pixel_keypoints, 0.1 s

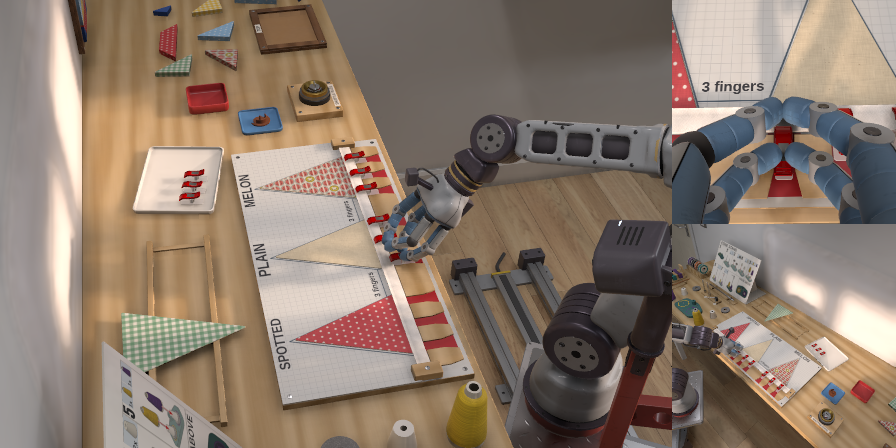R 105 36 1513, -61 67 42, -21 -65 73, 0, tips 18 -7 146, 18 6 146, -18 8 147, -18 -10 147. Base. Camera 1074, 1 -75 -66

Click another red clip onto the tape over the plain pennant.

R602460500557538500554526500t500503499i500497499m500491496r500508497 B500500500
